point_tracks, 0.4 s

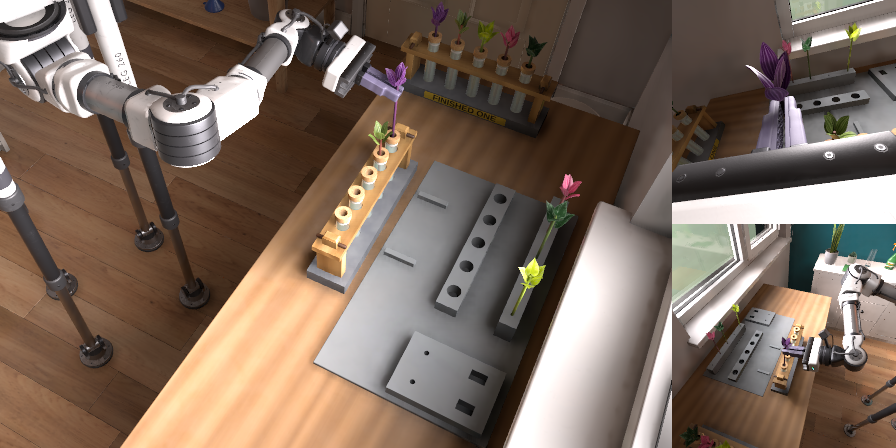R 106 -240 1234, 86 51 -7, -46 71 -54, 5. Base. Camera 1880, 1 -60 -80
0: (336.8, 58.6, 1.242)
1: (396.3, 87.0, 1.241)
2: (390.7, 95.1, 1.227)
base: (0.000, 0.000, 0.000)

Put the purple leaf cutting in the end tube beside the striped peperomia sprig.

0: (336.5, 85.8, 1.294)
1: (393.8, 112.7, 1.293)
2: (387.9, 121.5, 1.279)
